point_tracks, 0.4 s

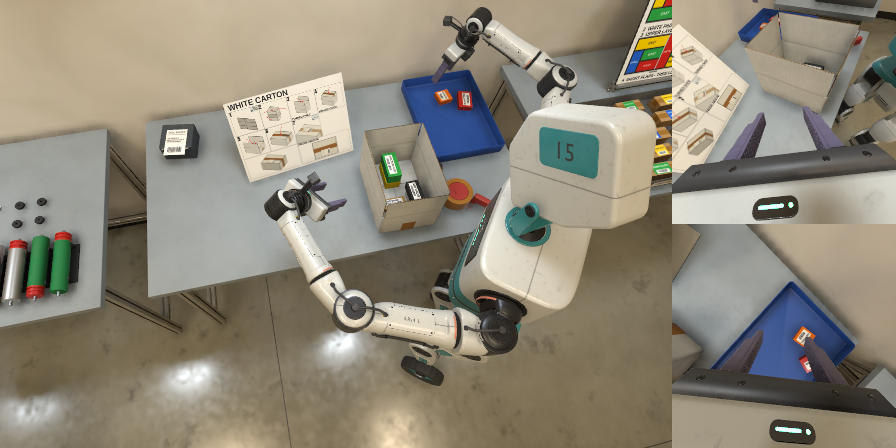R 394 -559 1436, -17 24 96, 68 -67 29, 76. L -11 -88 1155, 47 -17 86, 73 62 -28, 70. Base. Camera 1264, 1 -42 -91
0: (456.7, 50.3, 1.322)
1: (433.6, 79.3, 1.423)
2: (449.2, 64.6, 1.450)
10: (310.0, 198.0, 1.051)
11: (342.5, 202.7, 1.142)
12: (320.3, 184.4, 1.167)
base: (0.000, 0.000, 0.000)

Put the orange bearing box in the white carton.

0: (461.0, 60.6, 1.416)
1: (437.1, 81.4, 1.526)
2: (458.2, 73.9, 1.542)
10: (310.0, 198.0, 1.051)
11: (342.5, 202.7, 1.142)
12: (320.4, 184.4, 1.167)
